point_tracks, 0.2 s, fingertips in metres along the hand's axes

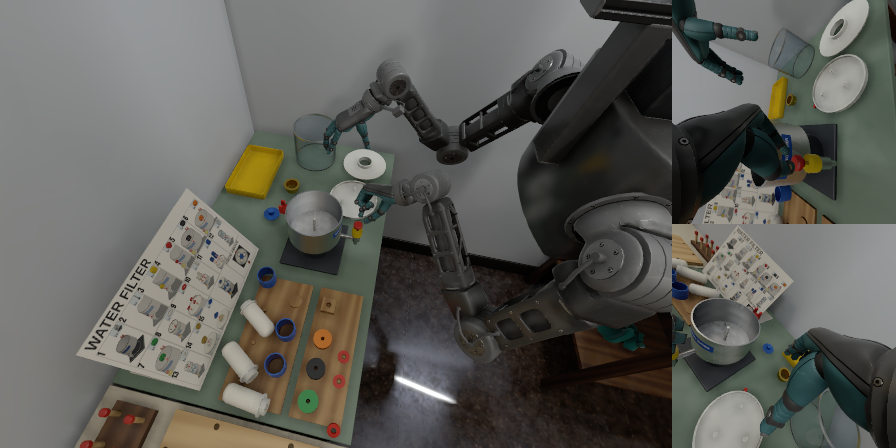R 36 -226 891, -3 57 82, -99 12 -12, 96, tips 15 -12 123, 21 106 124, 4 106 125, -13 107 122. L 79 -23 849, -46 71 54, 55 70 -46, 4, tips 15 -32 124, 16 -57 126, 7 -43 74, -10 -40 66. Base. Camera 1638, 3 -57 -82
0: (350.1, 111.0, 0.793)
1: (366.3, 144.8, 0.898)
2: (327.7, 148.2, 0.884)
3 thumb: (0.015, -0.012, 0.123)
4 index: (0.021, 0.106, 0.124)
5 middle: (0.004, 0.106, 0.125)
6 ring: (-0.013, 0.107, 0.122)
10: (386.6, 181.4, 0.785)
11: (365.7, 217.7, 0.844)
12: (360.7, 211.8, 0.855)
13 thumb: (0.015, -0.032, 0.124)
14 index: (0.016, -0.057, 0.126)
15 middle: (0.007, -0.043, 0.074)
16 ring: (-0.010, -0.040, 0.066)
base: (0.000, 0.000, 0.000)

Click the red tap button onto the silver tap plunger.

0: (350.0, 111.0, 0.793)
1: (366.2, 144.9, 0.898)
2: (327.6, 148.3, 0.884)
10: (379.5, 182.4, 0.769)
11: (363.7, 217.7, 0.843)
12: (359.5, 212.8, 0.852)
13 thumb: (0.015, -0.036, 0.124)
14 index: (0.016, -0.051, 0.125)
